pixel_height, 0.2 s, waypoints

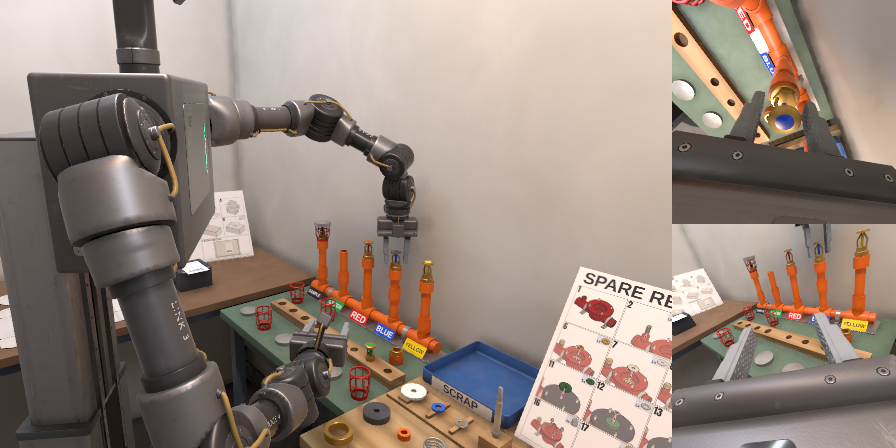R -13 483 953, 19 0 98, 98 0 -19, 66. L 175 442 1296, 0 100 0, 100 0 -4, 43. Base. Camera 668, 0 25 97, 100 -1 0

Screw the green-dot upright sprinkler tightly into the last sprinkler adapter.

R328326185500500500500 L395256232500500500500 B500500500
